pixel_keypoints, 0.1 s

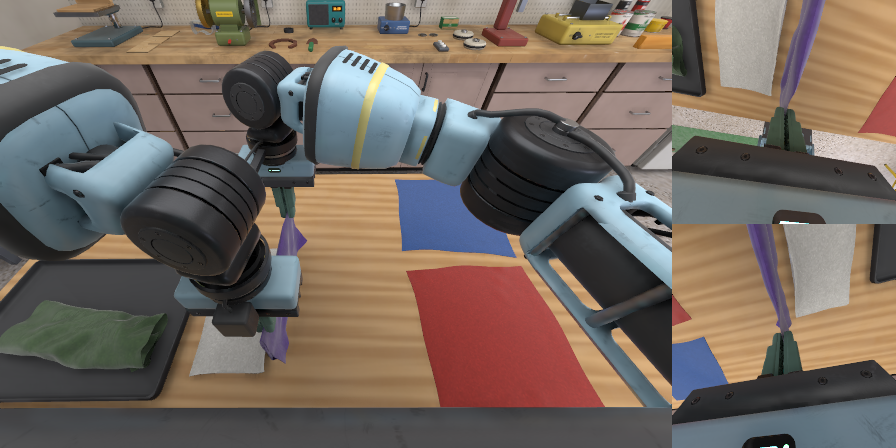R -88 -26 473, 1 66 75, -100 0 2, 3. L -94 128 340, 0 66 75, 100 0 -1, 3. Base. Head 0 49. Camera 1357, 0 -66 -75

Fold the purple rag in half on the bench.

R439393500458477500444477500 L403574500439644500418644500 B500500500
